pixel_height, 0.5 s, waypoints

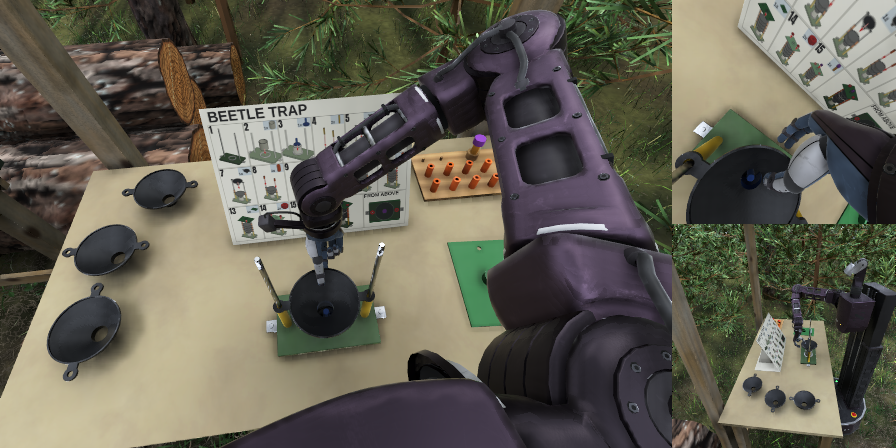R -28 524 235, 8 77 -63, -4 63 77, 42, tips 12 12 104, 20 66 105, 6 67 105, -8 34 55, -18 33 50. Base. Camera 635, 0 84 54, 100 0 0

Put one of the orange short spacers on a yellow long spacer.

R340243129511523507501t500500500i500501500m500500500r500500500l500500499 B500500500
